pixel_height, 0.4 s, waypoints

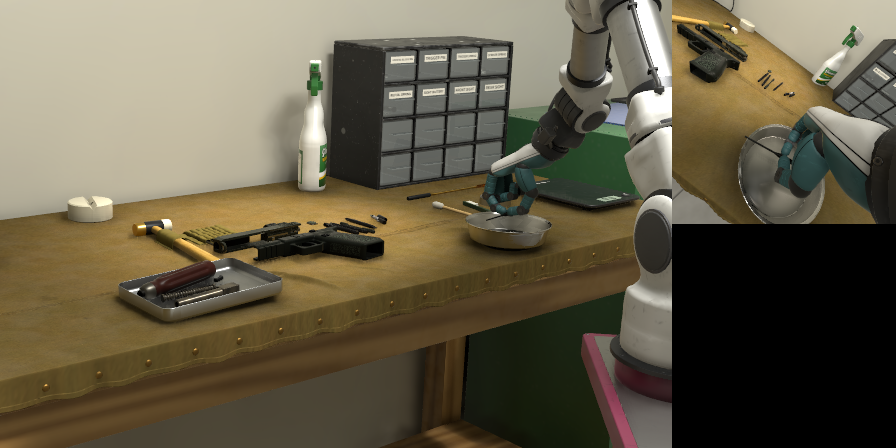R 311 449 1858, -4 100 -5, -74 1 68, 0, tips 18 36 106, 19 53 108, 6 44 64, -10 42 57. Camera 501, 1 25 97, 100 -3 0

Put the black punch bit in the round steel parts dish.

R515234017500500500500t501503498i500497498m500500500r500500500
